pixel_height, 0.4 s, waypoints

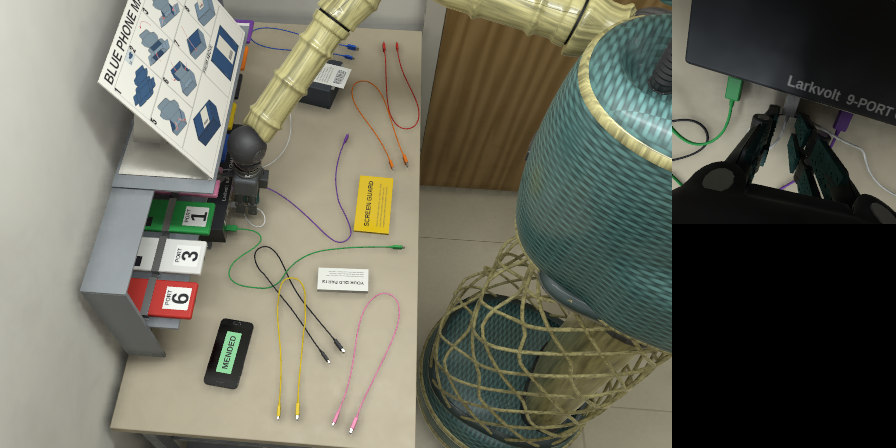R -220 1357 899, -11 99 0, 8 0 100, 23. Base. Camera 1396, 0 85 52, 100 0 0

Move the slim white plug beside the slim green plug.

R277194075500502500500 B500500500
